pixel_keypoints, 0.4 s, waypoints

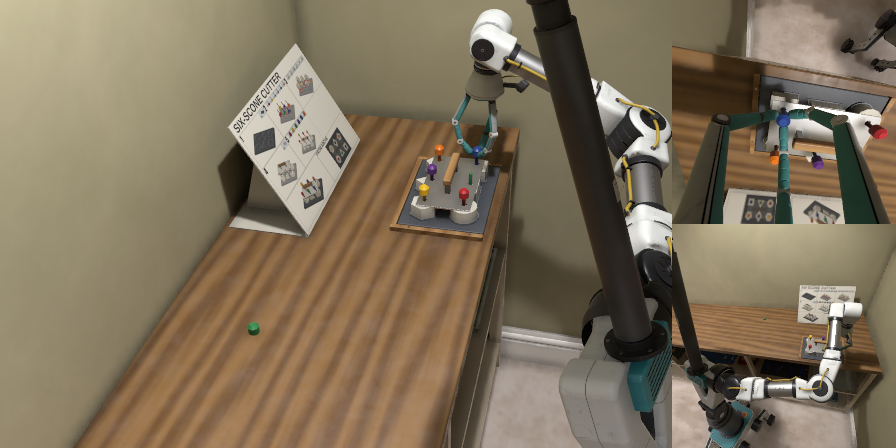R 326 -170 1865, 0 81 59, -61 47 -64, 17, tips 0 -16 199, 13 6 200, -13 7 199. Base. Camera 1074, -7 -80 -59

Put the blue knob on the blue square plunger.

R645323502641389499637395504t499509497i491494497m511492495 B500500500
